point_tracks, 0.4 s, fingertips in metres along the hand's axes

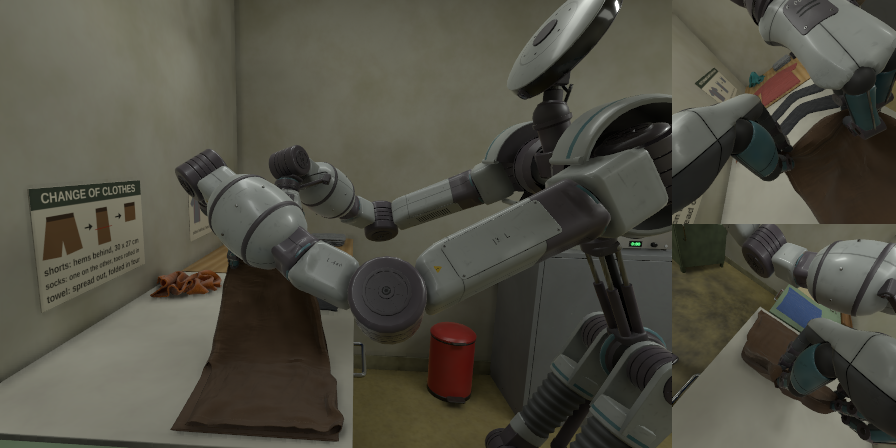R -109 86 915, -2 97 24, -5 24 -97, 0, tips 20 49 152, 30 67 155, 7 70 152. L -244 83 925, -3 96 28, -6 28 -96, 1, tips 21 -36 153, 29 -58 153, 7 -58 153. Base. Camera 1291, 2 -99 -16
0: (289.7, 210.2, 0.886)
1: (291.0, 256.9, 0.925)
2: (289.6, 259.6, 0.906)
3 thumb: (0.020, 0.049, 0.152)
4 index: (0.030, 0.067, 0.155)
5 middle: (0.007, 0.070, 0.152)
10: (234.0, 209.4, 0.891)
11: (235.0, 258.0, 0.915)
12: (237.7, 254.9, 0.935)
13 thumb: (0.021, -0.036, 0.153)
14 index: (0.029, -0.058, 0.153)
15 middle: (0.007, -0.058, 0.153)
base: (0.000, 0.000, 0.000)

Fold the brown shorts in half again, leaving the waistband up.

0: (287.9, 199.5, 0.844)
1: (289.7, 248.3, 0.886)
2: (288.3, 251.2, 0.867)
3 thumb: (0.026, 0.083, 0.136)
4 index: (0.029, 0.042, 0.143)
5 middle: (0.007, 0.062, 0.149)
10: (228.6, 198.6, 0.849)
11: (230.6, 249.4, 0.877)
12: (233.4, 246.2, 0.896)
13 thumb: (0.025, -0.074, 0.139)
14 index: (0.028, -0.037, 0.143)
15 middle: (0.007, -0.048, 0.148)
